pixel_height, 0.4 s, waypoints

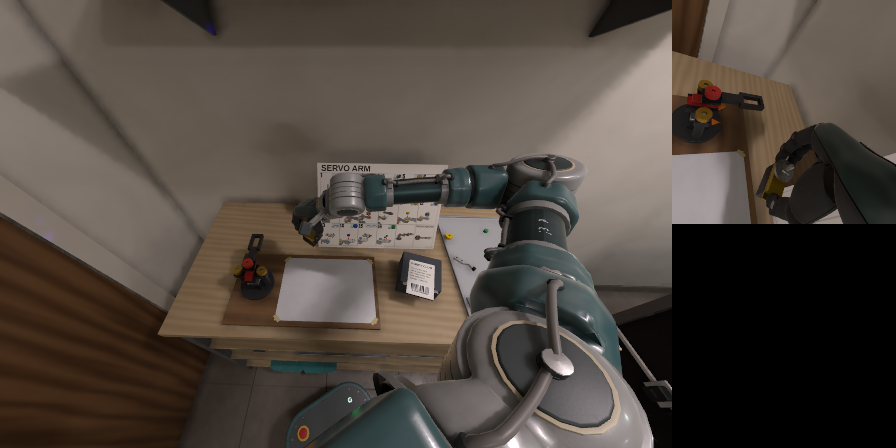R -75 496 382, -3 100 0, -77 -2 63, 36, tips 14 22 124, 24 72 125, 6 73 125, -10 43 56, -22 42 51. Base. Head -29 50. Camera 694, 0 77 64, 100 0 0

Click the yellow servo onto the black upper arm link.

R273226209500559501485t502516496i499491498m500494499r500500500l501500500 B500500500 E500500
